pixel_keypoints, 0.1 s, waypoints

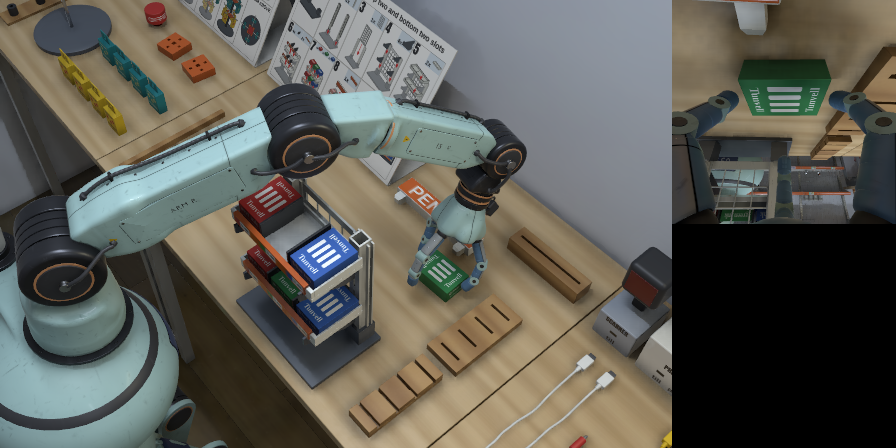R 173 79 1412, -32 79 52, 24 60 -76, 105, tips 0 -61 146, 52 30 147, -52 31 147. Base. Camera 2062, -1 -62 -79

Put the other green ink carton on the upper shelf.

R622492502583537504608609502t500499500i500500500m500500500 B500500500
